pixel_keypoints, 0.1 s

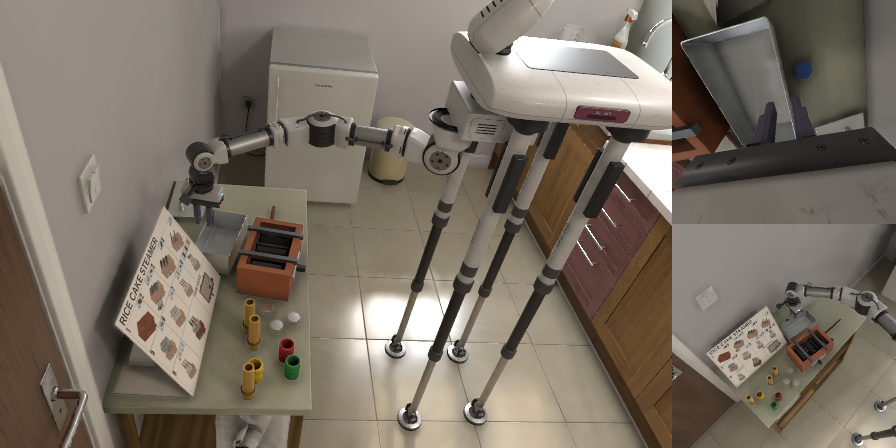R -395 -10 1546, -12 78 62, -99 -16 2, 22. Base. Camera 1113, 12 -77 -62

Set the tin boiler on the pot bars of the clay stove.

R365449503374498504360495504 B500500500
